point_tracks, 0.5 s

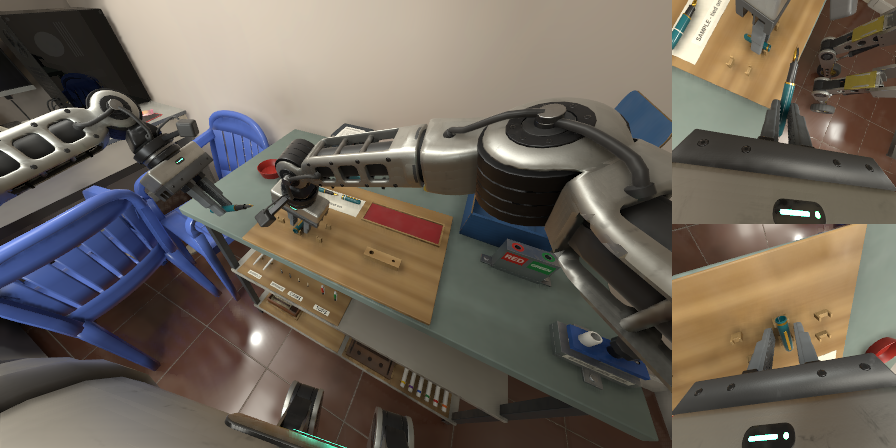R -86 0 544, -13 46 88, -87 -48 13, 28. L -237 -36 464, 55 66 51, -25 71 -66, 12. Base. Head 14 47. Camera 431, 0 -68 -73
0: (299.2, 194.7, 0.439)
1: (308.1, 227.9, 0.541)
2: (291.4, 218.4, 0.547)
10: (166.6, 159.0, 0.404)
11: (216.1, 210.9, 0.454)
12: (225.2, 200.6, 0.475)
base: (0.000, 0.000, 0.000)
head: (0.251, 0.822)

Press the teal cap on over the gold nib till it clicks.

0: (299.1, 194.7, 0.439)
1: (303.2, 225.0, 0.543)
2: (296.3, 221.0, 0.546)
10: (166.5, 158.8, 0.403)
11: (217.8, 208.7, 0.457)
12: (223.4, 202.3, 0.471)
head: (0.253, 0.820)
